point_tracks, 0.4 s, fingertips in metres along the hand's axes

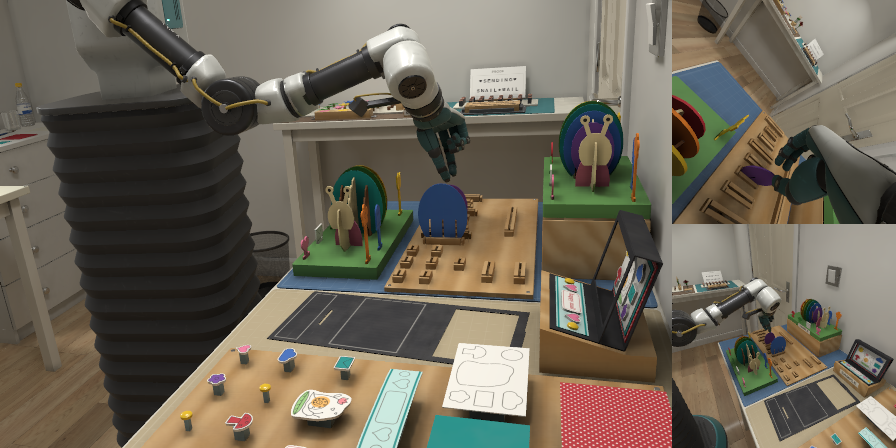R 198 -93 1121, 35 90 25, 29 -36 89, 12, tips 15 34 124, 23 60 125, 6 61 125, -10 41 66, -21 39 60. Base. Camera 383, -9 -95 -31
0: (424.4, 107.4, 1.091)
1: (444.2, 173.5, 1.107)
2: (446.5, 168.4, 1.135)
3 thumb: (0.015, 0.034, 0.124)
4 index: (0.023, 0.060, 0.125)
5 middle: (0.006, 0.061, 0.125)
6 ring: (-0.010, 0.041, 0.066)
7 little: (-0.021, 0.039, 0.060)
base: (0.000, 0.000, 0.000)

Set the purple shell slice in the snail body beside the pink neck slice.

0: (424.9, 115.9, 1.094)
1: (444.6, 181.7, 1.110)
2: (446.8, 176.5, 1.138)
3 thumb: (0.015, 0.033, 0.125)
4 index: (0.023, 0.061, 0.125)
